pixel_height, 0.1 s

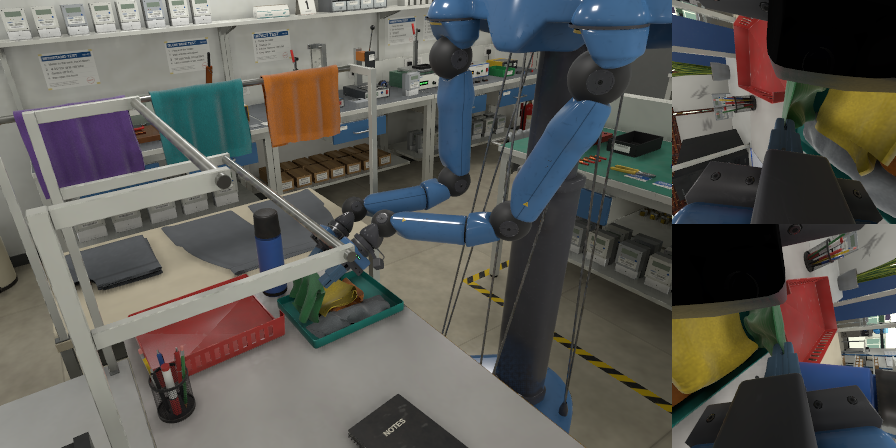R -117 727 1184, -63 54 -56, -53 -83 -19, 3. L -65 716 1095, -75 56 -35, 53 83 18, 2. Base. Camera 834, -2 45 89, 100 5 0

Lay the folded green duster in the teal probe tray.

R310267103501500496499 L327280116501499496503 B500500500
